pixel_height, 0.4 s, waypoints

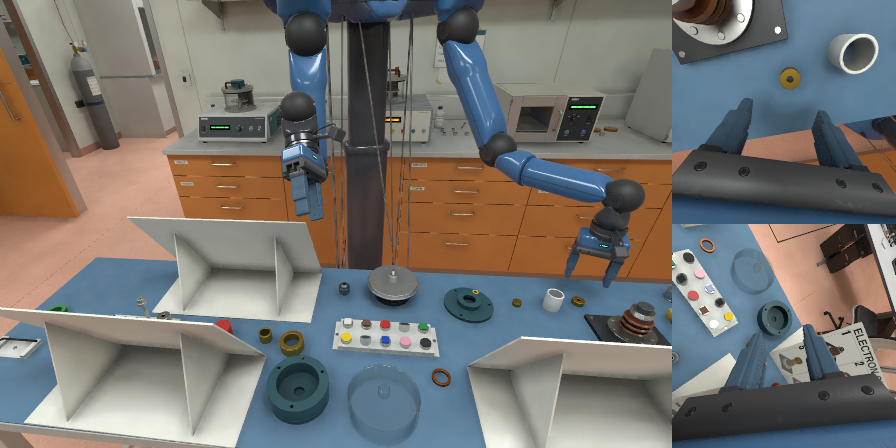R -61 325 592, 10 71 -69, -41 -60 -69, 44. L 612 577 676, 0 100 0, -87 0 49, 70. Base. Camera 647, -2 51 86, 100 3 0

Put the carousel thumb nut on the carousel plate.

R269192381485514515500 L585284062500503501500 B500500500
